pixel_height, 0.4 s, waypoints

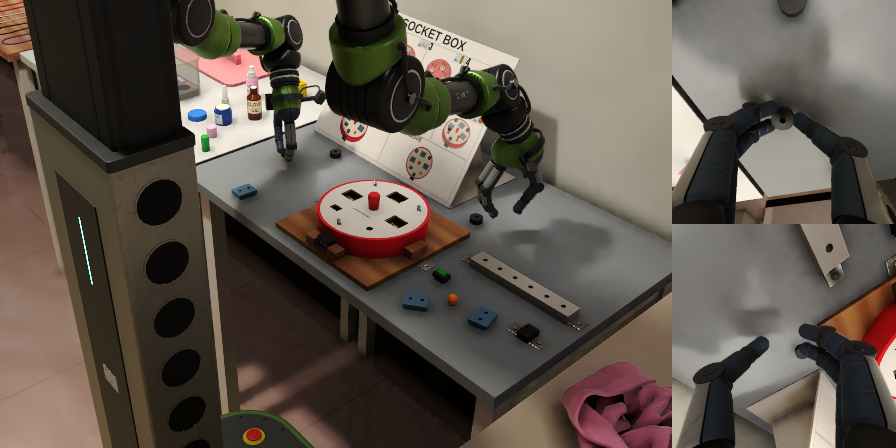R 310 769 1237, -7 100 -1, -98 -7 -17, 33, tips 0 -25 146, 12 24 146, -12 24 146. L -97 803 1511, -1 100 7, 23 7 -97, 16, tips 0 18 145, 12 -15 147, -12 -16 146. Base. Camera 836, 0 55 84, 100 -1 0

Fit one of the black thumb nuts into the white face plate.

R504205067500500500501t500499500i500500500m500500500 L309162083500461500485t500492497i500507498m500507498
